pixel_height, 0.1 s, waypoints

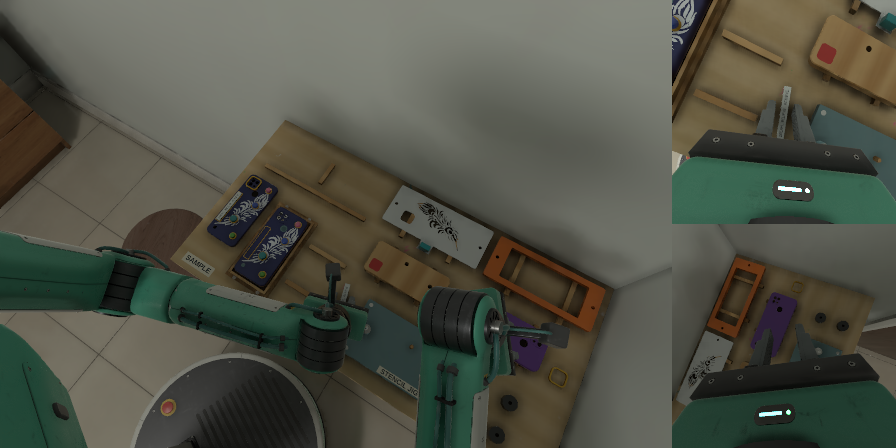R 259 642 84, 59 81 -1, -2 1 -100, 34. L 4 788 181, 15 86 49, 96 0 -28, 25. Base. Camera 804, -1 91 40, 100 1 0

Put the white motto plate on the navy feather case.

R506339162 L341299016500502500483 B500500500
